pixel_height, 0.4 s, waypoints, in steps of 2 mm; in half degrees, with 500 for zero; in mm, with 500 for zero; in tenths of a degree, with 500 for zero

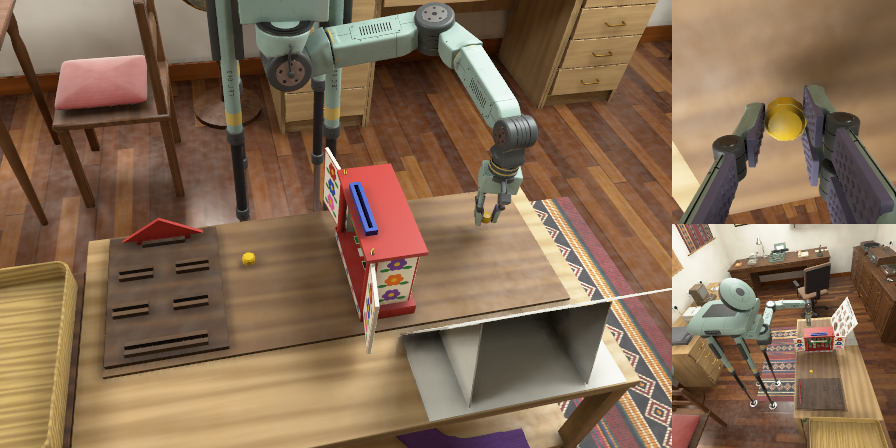R 404 975 943, 0 100 1, -100 0 7, 26. Base. Camera 1782, 3 74 68, 100 -5 0

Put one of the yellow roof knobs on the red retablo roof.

R466187450500452500474 B500500500
